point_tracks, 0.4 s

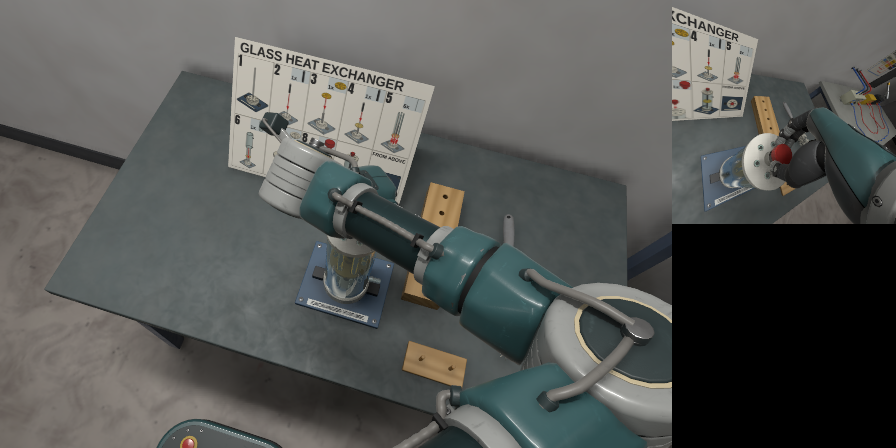R 32 -17 687, -5 45 89, 85 -44 28, 23, tips 15 27 124, 23 63 125, 6 67 125, -10 43 56, -22 41 51. Base. Camera 918, 4 -46 -89
0: (364.8, 167.8, 0.580)
1: (344.0, 218.0, 0.681)
2: (367.7, 205.7, 0.693)
3: (0.015, 0.027, 0.124)
4: (0.023, 0.063, 0.125)
5: (0.006, 0.067, 0.125)
6: (-0.010, 0.043, 0.056)
7: (-0.022, 0.041, 0.051)
base: (0.000, 0.000, 0.000)

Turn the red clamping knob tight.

0: (366.5, 167.0, 0.580)
1: (348.8, 210.2, 0.687)
2: (367.2, 212.8, 0.686)
3: (0.014, 0.036, 0.122)
4: (0.023, 0.059, 0.124)
5: (0.006, 0.061, 0.123)
7: (-0.021, 0.042, 0.051)
